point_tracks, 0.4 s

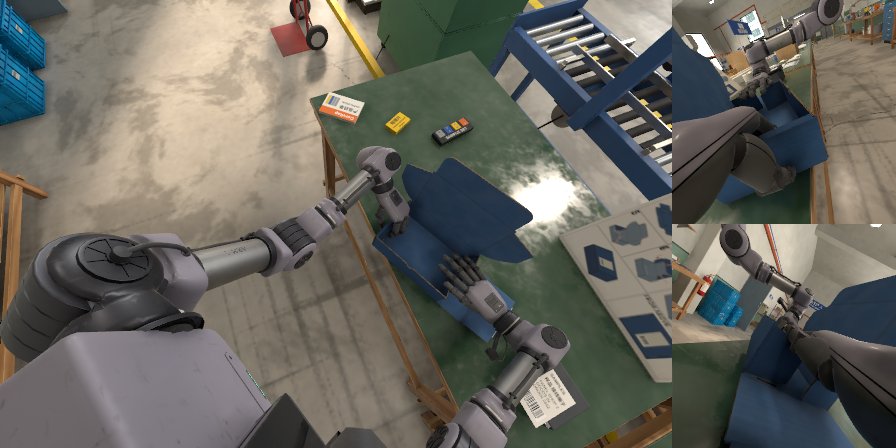R 331 185 749, -38 -10 92, -44 -85 -27, 27, tips 51 105 75, 30 140 101, 5 153 102, -20 145 97, -44 122 85. L 154 20 798, -7 64 77, -73 -55 39, 11, tips 15 -36 123, 22 -61 125, 5 -62 125, -12 -63 122, -32 -64 109. Base. Camera 1597, 0 -36 -93
0: (487.4, 302.9, 0.638)
1: (451.9, 293.3, 0.755)
2: (446.7, 280.6, 0.743)
3: (0.051, 0.105, 0.075)
4: (0.030, 0.140, 0.101)
5: (0.005, 0.153, 0.102)
6: (-0.020, 0.145, 0.097)
7: (-0.044, 0.122, 0.085)
10: (394.4, 202.2, 0.706)
11: (380.9, 226.5, 0.804)
12: (389.1, 232.2, 0.792)
13: (0.015, -0.036, 0.123)
14: (0.022, -0.061, 0.125)
15: (0.005, -0.062, 0.125)
16: (-0.012, -0.063, 0.122)
17: (-0.032, -0.064, 0.109)
base: (0.000, 0.000, 0.000)

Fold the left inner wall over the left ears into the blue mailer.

0: (486.8, 303.0, 0.640)
1: (451.5, 293.7, 0.757)
2: (446.2, 280.7, 0.744)
3: (0.052, 0.104, 0.075)
4: (0.031, 0.143, 0.097)
6: (-0.020, 0.144, 0.098)
10: (395.0, 200.4, 0.695)
11: (382.7, 226.5, 0.791)
12: (388.0, 230.1, 0.783)
13: (0.020, -0.069, 0.106)
14: (0.021, -0.044, 0.118)
15: (0.005, -0.054, 0.122)
16: (-0.012, -0.057, 0.120)
17: (-0.032, -0.062, 0.109)
